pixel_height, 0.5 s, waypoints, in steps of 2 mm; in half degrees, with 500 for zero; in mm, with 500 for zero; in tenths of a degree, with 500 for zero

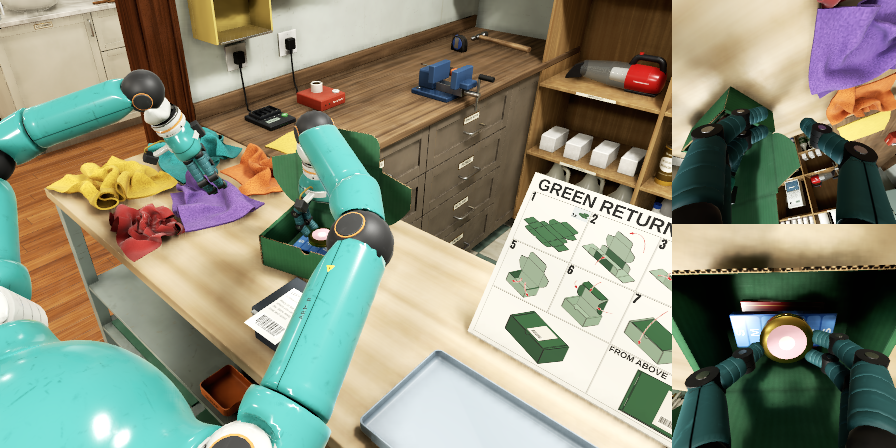R -34 621 914, 5 99 10, -90 0 44, 47, tips 0 -30 145, 12 37 146, -12 31 146. L -259 522 972, 34 89 30, -32 -18 93, 35, tips 0 27 145, 12 -25 146, -12 -25 146. Base. Camera 1555, -1 55 83, 100 2 0

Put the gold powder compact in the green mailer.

R325241453500500500485t500528490i500477495m500475493 L213177516t500500500i500499500m500500500 B500500500
